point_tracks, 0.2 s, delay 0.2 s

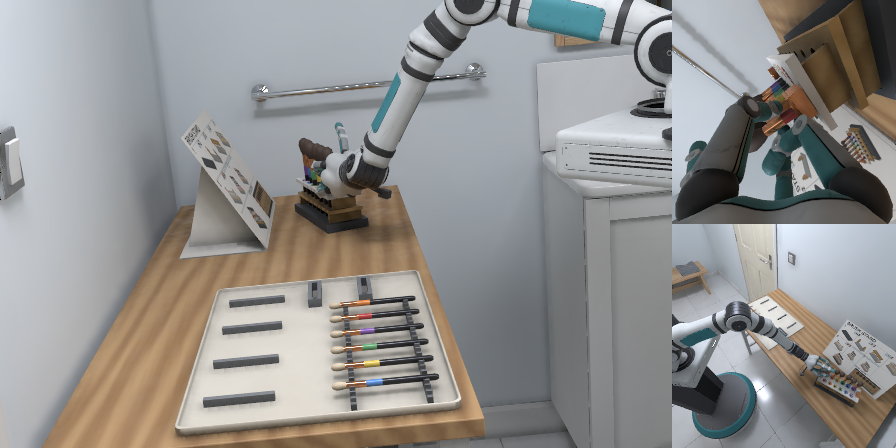R -12 -106 2125, -30 2 95, -94 18 -30, 22, tips 0 -16 147, -20 7 93, 12 17 147, -12 17 147, -110 -36 130. Base. Camera 571, -10 -96 -26
0: (346.1, 172.7, 2.011)
1: (338.4, 174.9, 2.132)
2: (320.8, 177.9, 2.119)
3: (0.000, -0.016, 0.147)
4: (-0.020, 0.007, 0.093)
5: (0.012, 0.017, 0.147)
6: (-0.012, 0.017, 0.147)
7: (-0.110, -0.036, 0.130)
base: (0.000, 0.000, 0.000)

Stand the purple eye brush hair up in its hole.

0: (350.0, 170.4, 1.970)
1: (342.1, 175.6, 2.091)
2: (324.5, 179.3, 2.078)
7: (-0.111, -0.037, 0.129)
